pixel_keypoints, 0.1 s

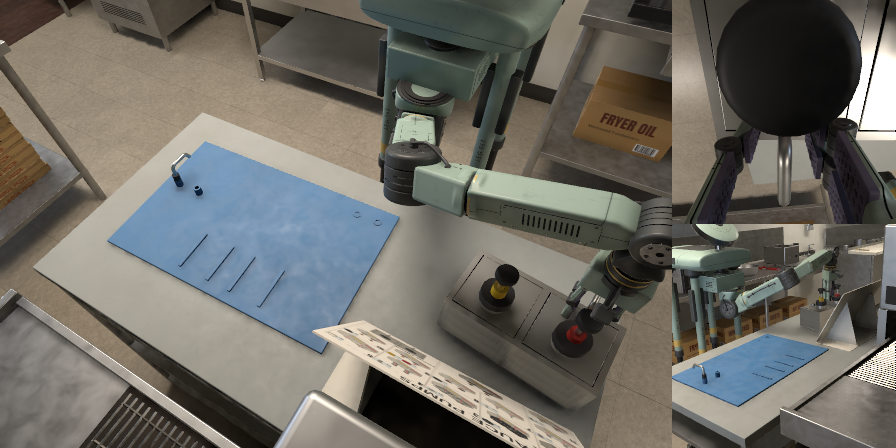R 430 151 764, 7 57 82, -78 -48 40, 40. Base. Camera 1774, -5 -59 -81

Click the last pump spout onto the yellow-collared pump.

R783573482 B500500500
